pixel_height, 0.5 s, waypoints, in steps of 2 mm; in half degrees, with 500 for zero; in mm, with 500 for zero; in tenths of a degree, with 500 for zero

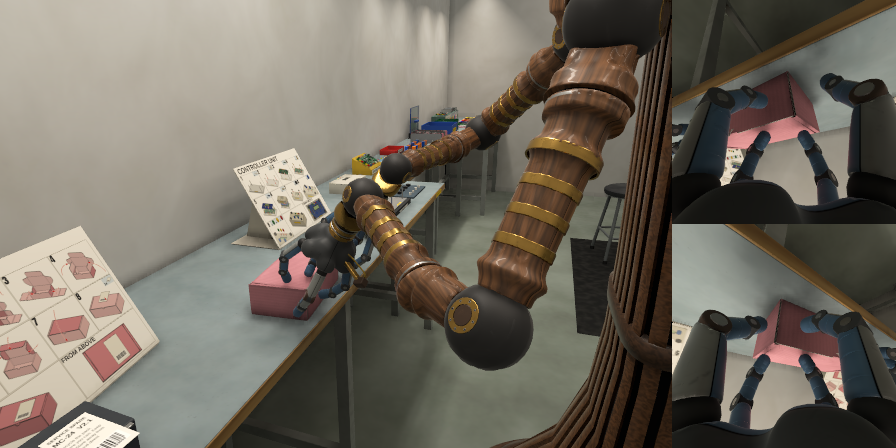R -23 480 1230, -59 80 0, -45 -34 -82, 72, tips 0 -45 179, 45 0 179, 2 46 179, -45 0 179. L -89 478 1037, -47 81 35, -15 32 -94, 105, tips 0 79 183, 45 0 179, 0 -45 179, -45 0 179. Base. Camera 1362, -1 31 95, 100 4 0

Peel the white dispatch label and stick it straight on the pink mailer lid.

R333231473501500500499t500500500i500500500m499499499r500500500 L304264467502500500467t500466496i500500500m500500500r501500499 B500500500
